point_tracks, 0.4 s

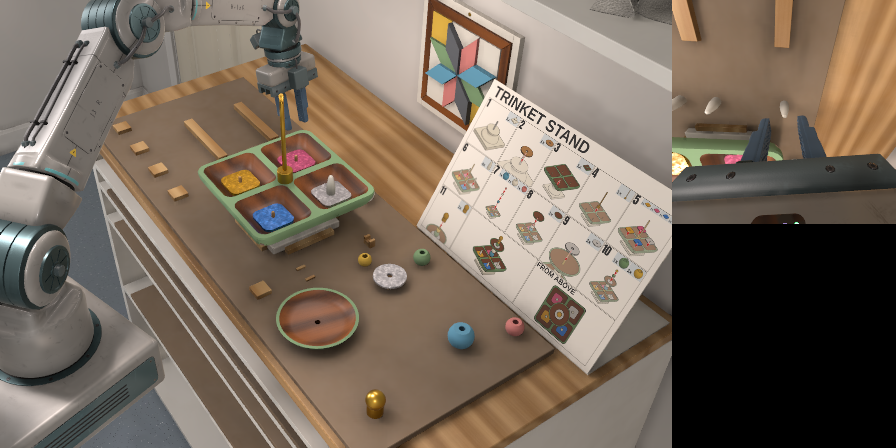R -81 -205 1612, 13 84 53, 73 -44 52, 32. Base. Camera 995, 0 -76 -65
0: (283.8, 60.7, 1.548)
1: (283.5, 123.4, 1.598)
2: (303.7, 113.5, 1.625)
base: (0.000, 0.000, 0.000)

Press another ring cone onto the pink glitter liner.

0: (288.1, 74.4, 1.559)
1: (287.9, 136.6, 1.608)
2: (308.3, 126.7, 1.634)
